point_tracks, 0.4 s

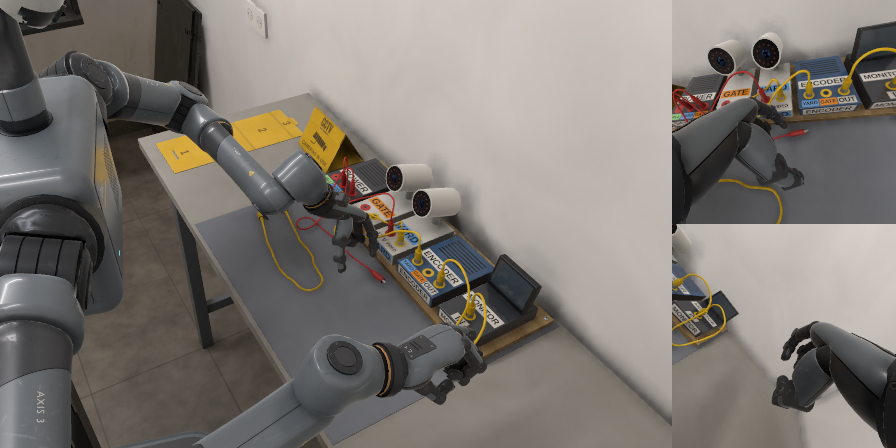R 171 209 860, 58 61 55, 68 -73 9, 13, tips 17 26 108, 26 66 109, 6 44 75, -13 40 67. L 39 65 1245, 13 95 29, -63 31 -72, 48, tips 17 -3 124, 28 -90 125, 6 -44 75, -13 -40 67. Base. Camera 927, 1 -76 -65
0: (415.9, 331.1, 0.794)
1: (452.5, 385.0, 0.859)
2: (468.2, 367.1, 0.862)
3: (0.017, 0.026, 0.108)
4: (0.026, 0.066, 0.109)
5: (0.006, 0.044, 0.075)
6: (-0.013, 0.040, 0.067)
10: (347.1, 197.7, 1.210)
11: (344.2, 262.0, 1.221)
12: (364.9, 250.2, 1.269)
13: (0.017, -0.003, 0.124)
14: (0.028, -0.090, 0.125)
15: (0.006, -0.044, 0.075)
16: (-0.013, -0.040, 0.067)
base: (0.000, 0.000, 0.000)

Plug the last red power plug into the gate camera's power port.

0: (415.8, 331.1, 0.795)
1: (452.5, 385.2, 0.859)
2: (468.3, 367.1, 0.862)
4: (0.026, 0.067, 0.109)
10: (349.0, 203.4, 1.228)
11: (345.8, 266.8, 1.238)
12: (366.4, 255.1, 1.287)
14: (0.027, -0.090, 0.125)
